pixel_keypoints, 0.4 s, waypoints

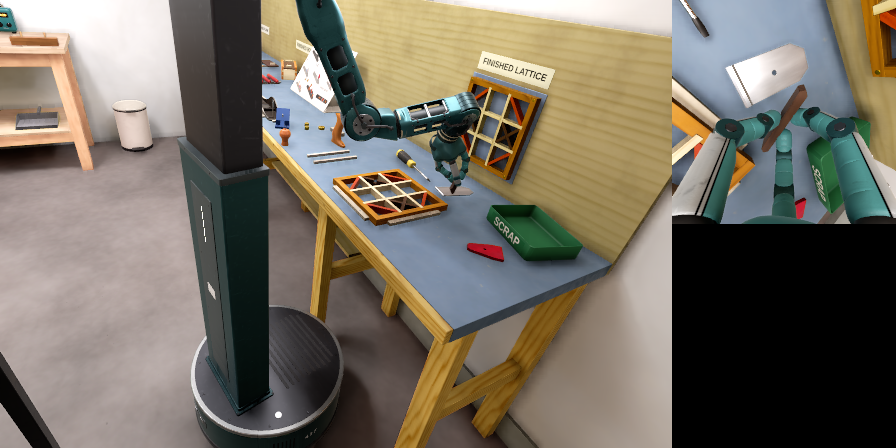R 362 -138 1114, 41 68 60, 76 11 -64, 13, tips 0 -12 154, 14 8 154, -14 8 154. Base. Camera 1393, 10 -83 -55

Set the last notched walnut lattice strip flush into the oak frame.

R594383508606426501612421515t500512495i490494495m509494495 B500500500
